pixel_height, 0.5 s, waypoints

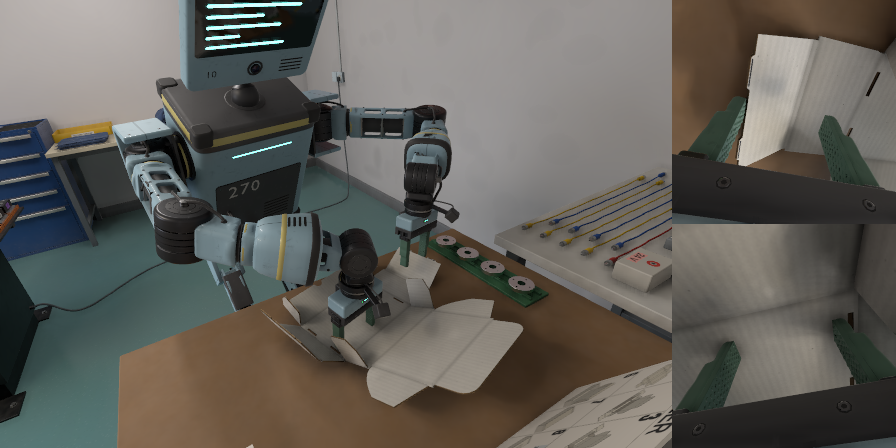R -7 559 571, -7 100 7, -73 0 -68, 84. L 156 512 772, -8 99 -8, -72 -12 -68, 67. Base. Camera 575, -4 46 89, 100 9 0

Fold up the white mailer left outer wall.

R355335000501500501501 L419261031492500510498 B500500500
